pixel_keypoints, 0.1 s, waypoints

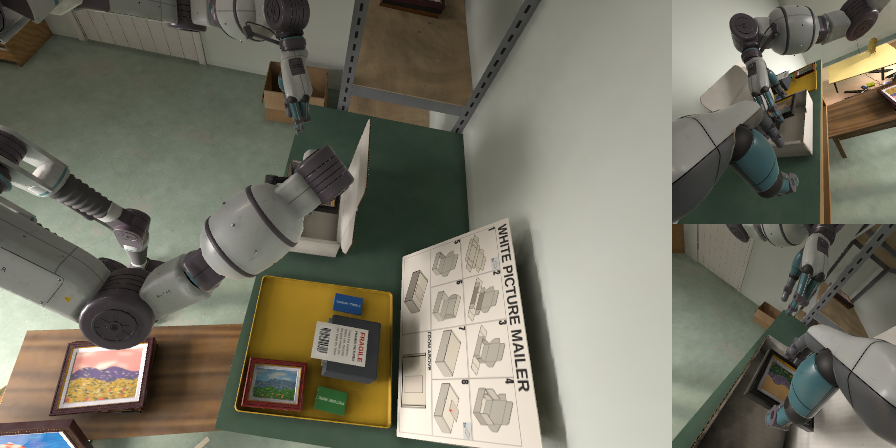R -61 -84 880, -13 48 87, 8 -87 49, 89, tips 21 5 154, 30 114 155, 6 114 154. L -113 -282 944, -9 57 82, -37 -78 50, 33, tips 22 -21 153, 22 -94 154, 8 -54 92. Base. Camera 1692, 12 -50 -86

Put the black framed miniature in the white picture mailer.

R476429564471491563475447552t500527499i500485501m500490500 L457284500456336497461352502t499500500i500500500m500500500 B500499500
